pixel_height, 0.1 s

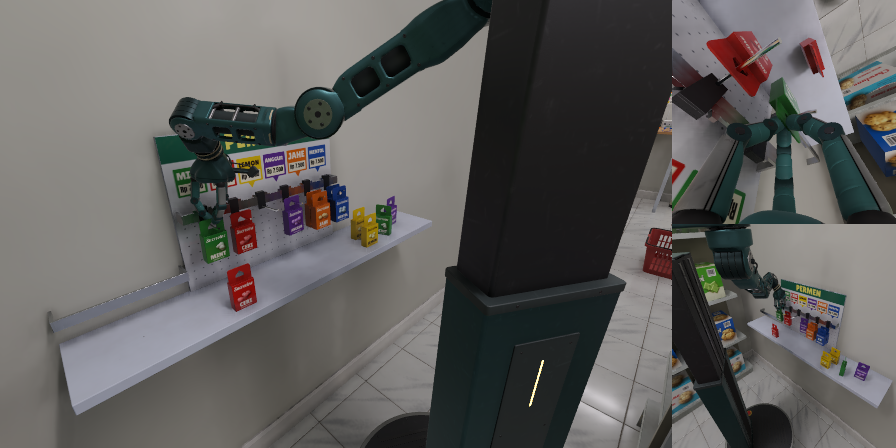R -310 278 739, -16 99 -2, -28 -7 -96, 1, tips 0 -8 153, 10 6 153, -6 4 153. Base. Camera 508, -1 38 92, 100 3 0

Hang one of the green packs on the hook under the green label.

R210216226504500504499t500504498i492496496m507496496 B500500500
